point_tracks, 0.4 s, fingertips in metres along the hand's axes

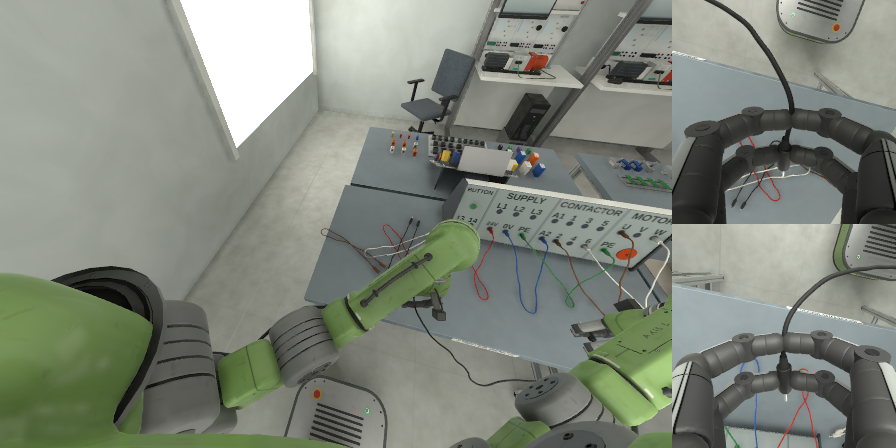R 588 276 517, 0 64 77, -100 -2 2, 0, tips 18 -6 129, 18 6 130, -18 11 130, -18 -11 130. L 202 195 582, 0 64 77, -100 -2 2, 0, tips 19 10 129, 18 -1 128, -18 -10 132, -18 12 133. Base. Head 14 50. Camera 1658, 0 -64 -77
0: (645.0, 327.7, 0.425)
1: (594.3, 342.7, 0.516)
2: (585.4, 342.4, 0.517)
3 thumb: (0.018, -0.006, 0.129)
4 index: (0.018, 0.006, 0.130)
5 middle: (-0.018, 0.011, 0.130)
6 ring: (-0.018, -0.011, 0.130)
10: (427.3, 277.2, 0.489)
11: (408.7, 297.8, 0.582)
12: (416.5, 298.1, 0.581)
13 thumb: (0.019, 0.010, 0.129)
14 index: (0.018, -0.001, 0.128)
15 middle: (-0.018, -0.010, 0.132)
16 ring: (-0.018, 0.012, 0.133)
base: (0.000, 0.000, 0.000)
head: (0.252, 0.875)

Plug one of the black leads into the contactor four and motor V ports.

0: (645.2, 327.8, 0.424)
1: (594.4, 342.8, 0.516)
2: (585.6, 342.5, 0.516)
3 thumb: (0.018, 0.001, 0.125)
4 index: (0.018, -0.007, 0.121)
5 middle: (-0.018, -0.002, 0.122)
6 ring: (-0.018, 0.003, 0.122)
10: (427.3, 277.1, 0.489)
11: (408.8, 297.8, 0.582)
12: (416.5, 298.0, 0.581)
13 thumb: (0.019, 0.003, 0.125)
14 index: (0.018, 0.010, 0.121)
15 middle: (-0.018, 0.011, 0.120)
16 ring: (-0.018, -0.010, 0.120)
base: (0.008, -0.015, -0.006)
